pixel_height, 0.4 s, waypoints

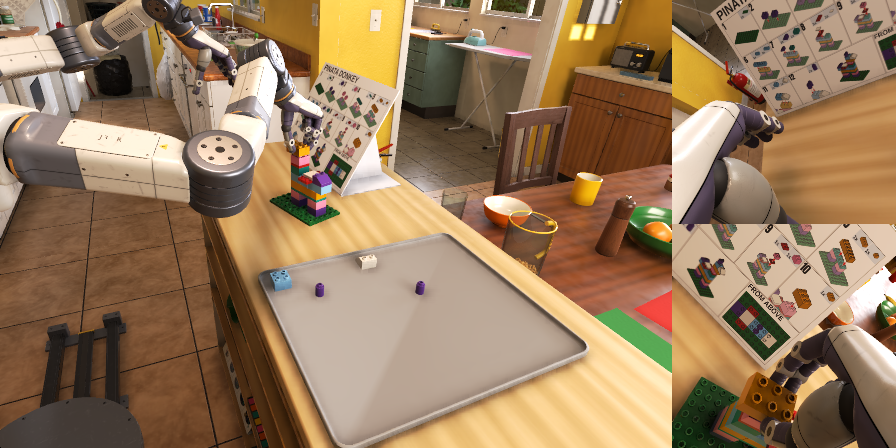R -69 336 948, 0 100 3, 75 -2 67, 27, tips 15 25 124, 24 67 125, 6 67 125, -10 43 56, -22 42 51. L -291 247 1106, 0 100 0, -69 0 -72, 96, tips 15 12 123, 21 -106 124, 4 -106 125, -13 -107 122, -28 -104 102. Camera 495, 2 50 87, 100 -4 0

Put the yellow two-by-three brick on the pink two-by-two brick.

R299150144500500500484t506543479i497477492m499479490r500500500l500500500 L216086248
